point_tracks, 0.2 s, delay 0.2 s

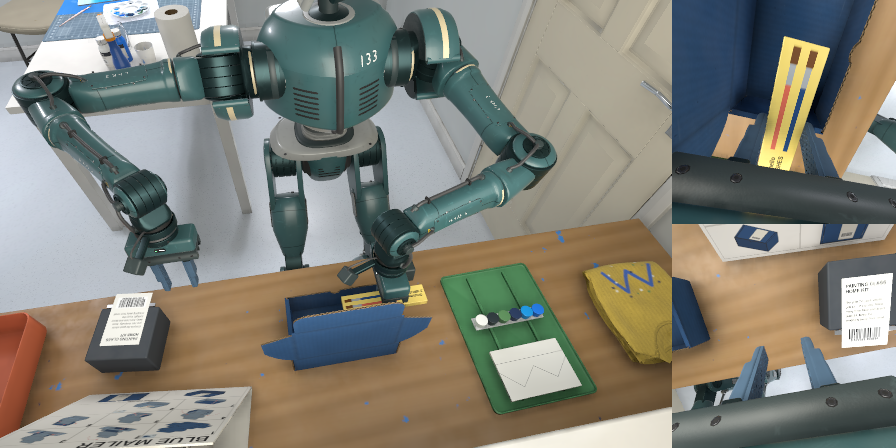R -296 109 759, 4 75 66, -99 14 -10, 40. L 98 150 803, 1 65 76, -17 -75 64, 38. Base. Camera 1576, 0 -62 -79
0: (158.7, 234.2, 0.680)
1: (195.6, 277.9, 0.762)
2: (163.4, 282.7, 0.756)
10: (388.9, 263.1, 0.712)
11: (380.0, 285.1, 0.822)
12: (387.1, 310.2, 0.784)
base: (0.000, 0.000, 0.000)

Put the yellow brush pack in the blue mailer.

0: (158.5, 234.1, 0.680)
1: (195.5, 277.9, 0.762)
2: (163.3, 282.7, 0.756)
10: (341.2, 273.5, 0.705)
11: (340.7, 305.5, 0.801)
12: (344.9, 324.4, 0.766)
